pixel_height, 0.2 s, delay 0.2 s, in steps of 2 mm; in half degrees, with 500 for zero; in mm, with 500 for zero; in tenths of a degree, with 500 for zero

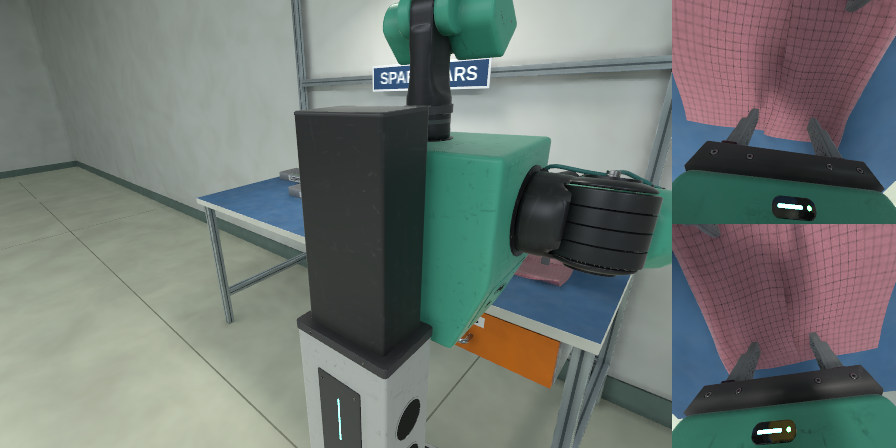R 594 494 958, 2 100 3, 68 -3 74, 73. L 488 494 1052, 2 100 2, -67 3 -75, 73. Base. Camera 1332, -2 36 93, 100 5 0

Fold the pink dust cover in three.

R554247418499500501484 L505236418499500501484
